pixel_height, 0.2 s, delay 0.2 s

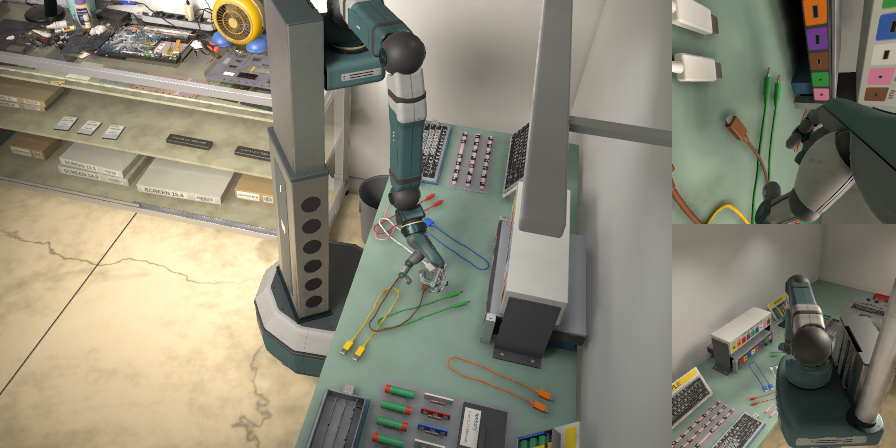R 212 1214 1035, -33 76 -56, 86 0 -51, 29, tips 16 15 109, 16 75 108, 6 44 75. Base. Camera 1255, 0 69 72, 100 0 0

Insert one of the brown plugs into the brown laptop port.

R418288040500500500488t501508497i501492500m500500500
